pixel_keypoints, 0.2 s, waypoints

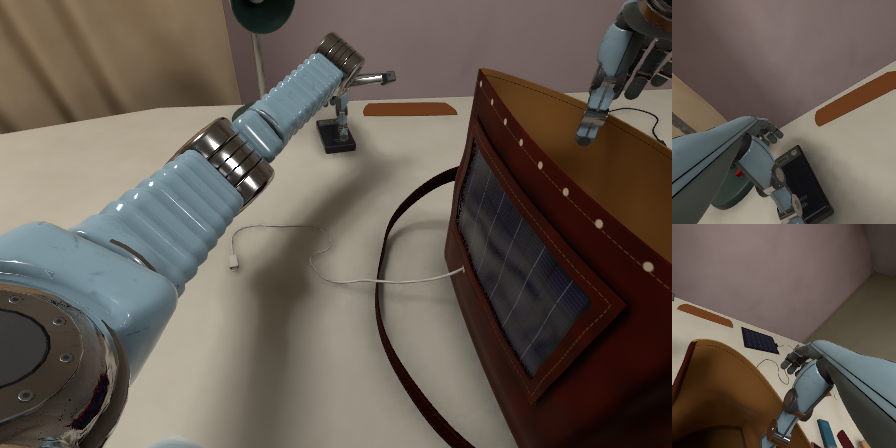R 293 -131 408, 0 72 69, 58 -56 59, 108, tips 16 23 126, 25 155 127, 7 155 127, -11 156 122, -28 156 103. L 1 -236 826, 9 71 70, 21 67 -71, 108, tips 16 -9 119, 25 -170 118, 7 -170 118, -12 -171 113, -28 -166 92. Camera 450, 0 -72 -69

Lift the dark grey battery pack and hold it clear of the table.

R826139498 L496268510507368511495328509t500500500i500500500m500501500r500501500l500499499
